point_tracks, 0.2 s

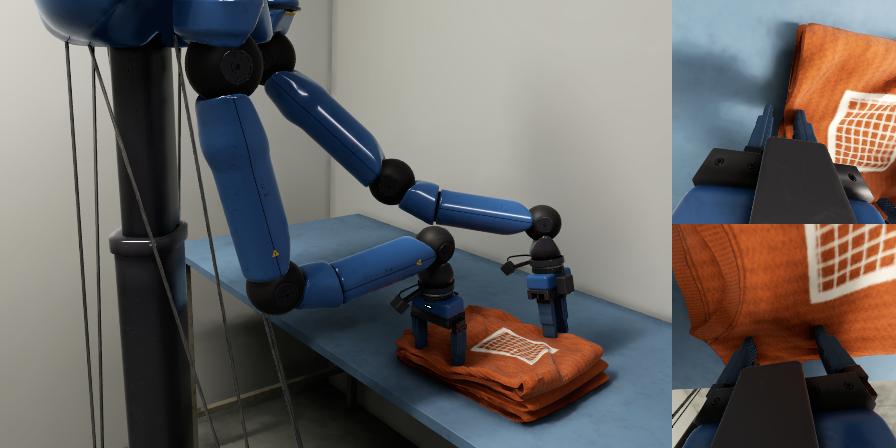R 204 249 1341, 10 93 35, 66 20 -73, 85. L 456 218 1414, 15 99 8, -75 16 -64, 31. Base. Camera 1435, 1 -97 -26
0: (435.9, 294.8, 1.300)
1: (418.7, 340.7, 1.379)
2: (459.6, 358.7, 1.303)
10: (547.4, 271.4, 1.405)
11: (547.7, 331.4, 1.398)
12: (561.2, 324.9, 1.431)
base: (0.000, 0.000, 0.000)

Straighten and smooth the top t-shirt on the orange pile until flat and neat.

0: (436.7, 293.3, 1.300)
1: (419.3, 339.3, 1.380)
2: (460.3, 357.2, 1.304)
10: (546.6, 269.8, 1.404)
11: (547.4, 329.8, 1.397)
12: (560.9, 323.3, 1.430)
